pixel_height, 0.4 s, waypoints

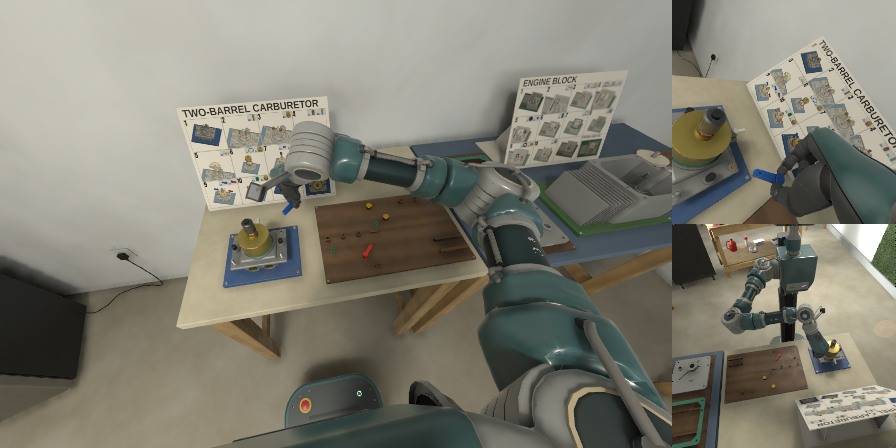R -109 403 385, 6 100 8, -67 -2 74, 3, tips 15 33 124, 16 58 125, 6 45 63, -10 42 56, -22 42 51. Base. Head -10 52. Camera 548, 0 79 61, 100 0 0

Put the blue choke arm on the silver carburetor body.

R228206168500549500497t501507498i501491497m500500500r500499501l500500500 B500500500
